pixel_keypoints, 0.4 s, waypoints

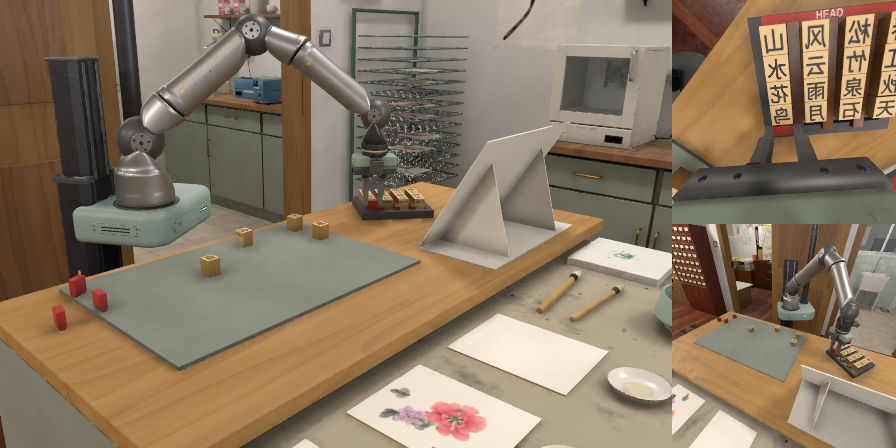R 97 -63 1571, -1 95 30, 99 -3 14, 27. Base. Camera 468, 1 -95 -30

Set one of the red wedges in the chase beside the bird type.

R537398501532465502539465500 B500500500
